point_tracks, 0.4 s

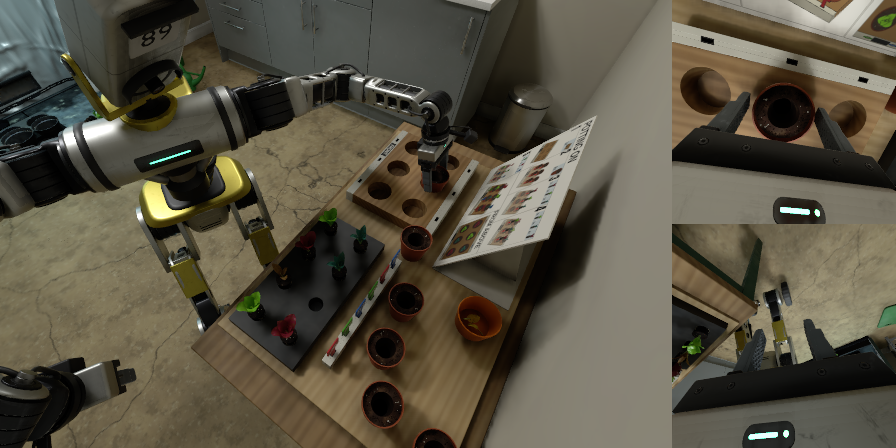R -362 256 526, -14 31 94, -91 34 -24, 54. L 280 -132 928, 21 69 69, -58 66 -48, 90. Base. Camera 748, 0 -59 -81
0: (57.4, 398.6, 0.413)
1: (131.2, 373.6, 0.535)
2: (81.2, 394.9, 0.517)
10: (434.6, 138.8, 0.846)
11: (426.1, 187.8, 0.902)
12: (443.2, 164.8, 0.955)
base: (0.000, 0.000, 0.000)

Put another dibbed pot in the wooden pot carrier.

10: (435.1, 128.0, 0.823)
11: (426.3, 179.1, 0.879)
12: (443.8, 156.0, 0.931)
